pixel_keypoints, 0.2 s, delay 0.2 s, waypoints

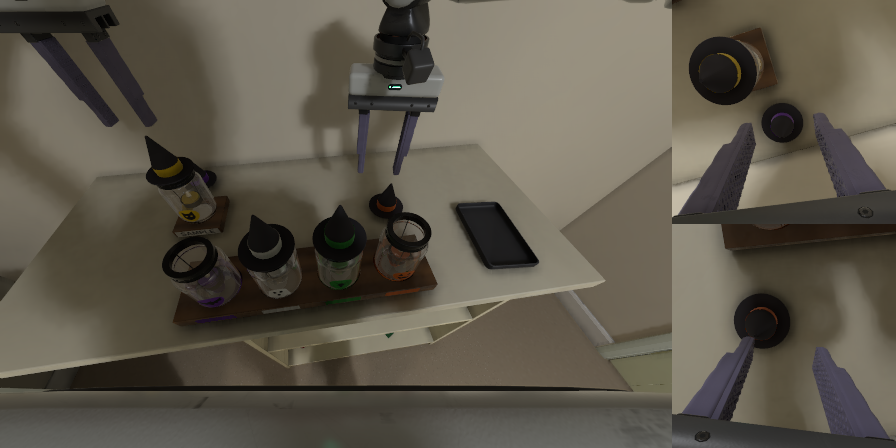R 85 -116 445, 1 62 79, -100 -7 6, 59. L -363 -186 391, 0 62 79, -100 0 1, 59. Base. Head 0 52. Camera 1308, 0 -61 -79

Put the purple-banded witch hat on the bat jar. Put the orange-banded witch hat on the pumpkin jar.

R552318500560414500521410500 L223206495268340497312340497 B500500466 E500499
